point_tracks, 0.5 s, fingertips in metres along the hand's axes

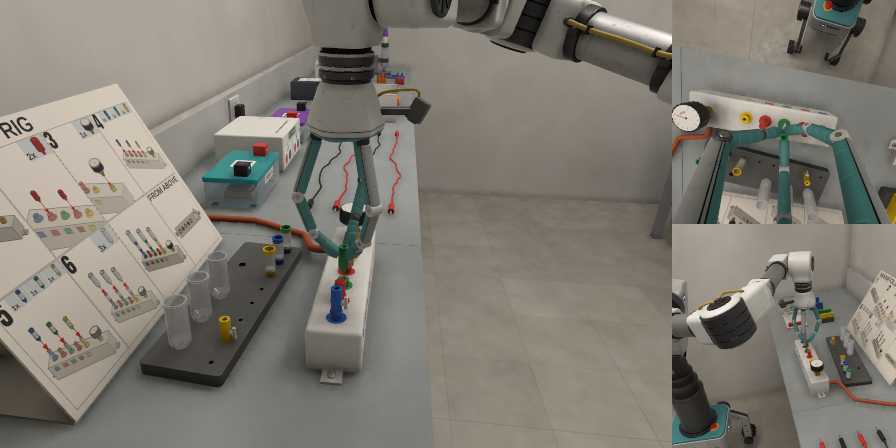R 10 31 622, 0 91 41, -45 37 -81, 7, tips 0 -10 198, 9 2 198, -9 6 198. Camera 393, 1 -91 -41
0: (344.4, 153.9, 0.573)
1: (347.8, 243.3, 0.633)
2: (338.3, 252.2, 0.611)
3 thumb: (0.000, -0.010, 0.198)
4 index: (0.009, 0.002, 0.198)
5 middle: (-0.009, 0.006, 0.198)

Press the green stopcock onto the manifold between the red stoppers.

0: (345.3, 163.6, 0.576)
1: (347.2, 252.5, 0.634)
2: (339.9, 259.2, 0.618)
3 thumb: (0.000, 0.002, 0.194)
4 index: (-0.008, -0.005, 0.191)
5 middle: (0.006, -0.006, 0.191)
